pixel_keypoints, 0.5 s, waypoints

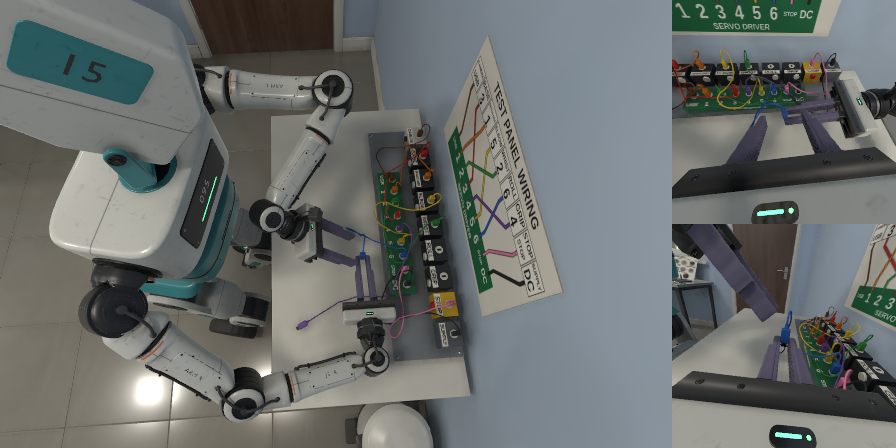R 72 100 981, -7 -86 51, 100 -6 3, 15. L 36 65 935, 71 32 63, 7 86 -51, 65. Base. Camera 1069, 1 -36 -93

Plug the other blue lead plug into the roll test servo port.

R530618500522554500529553500 L493525535 B500500500
